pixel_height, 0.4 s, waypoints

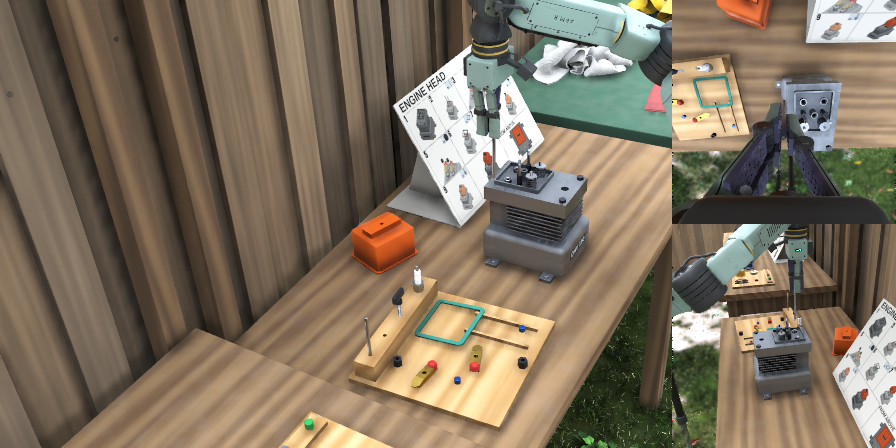R 202 784 1440, -1 100 0, 60 1 80, 5. Base. Camera 1088, -6 56 83, 99 11 0

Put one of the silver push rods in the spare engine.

R514112294501496499496
